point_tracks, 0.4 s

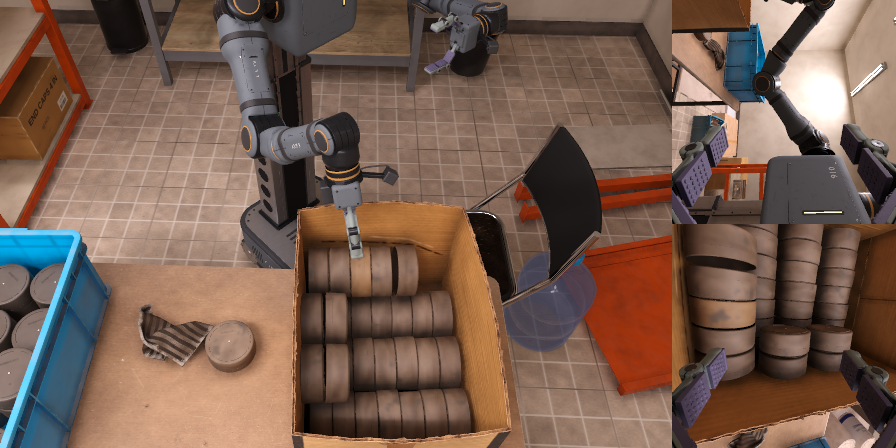R 37 33 1105, 15 84 52, 7 52 -85, 106. L 229 -420 1352, -79 48 -38, 0 -62 -79, 106. Camera 1235, 0 -62 -79
0: (344.8, 186.9, 1.042)
1: (350.5, 223.4, 1.159)
2: (356.9, 257.8, 1.051)
10: (464.0, 32.5, 1.397)
11: (432.8, 26.8, 1.303)
12: (426.0, 71.6, 1.402)

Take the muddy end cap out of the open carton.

0: (350.9, 215.1, 1.083)
1: (356.1, 230.8, 1.214)
2: (358.5, 277.6, 1.130)
10: (464.1, 32.5, 1.397)
11: (432.8, 26.7, 1.303)
12: (426.0, 71.5, 1.402)
